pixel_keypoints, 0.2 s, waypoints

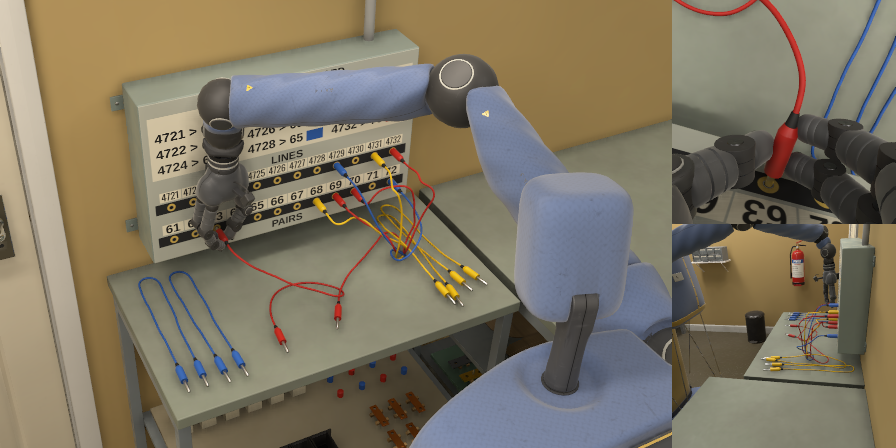R -232 22 1929, -9 76 65, -75 38 -55, 9, tips 0 -18 176, 15 16 177, -15 10 178. Base. Camera 1312, 3 -80 -60

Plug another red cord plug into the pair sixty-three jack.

R388449498391514498382519501t500504498i500497499m500496498 B500500500
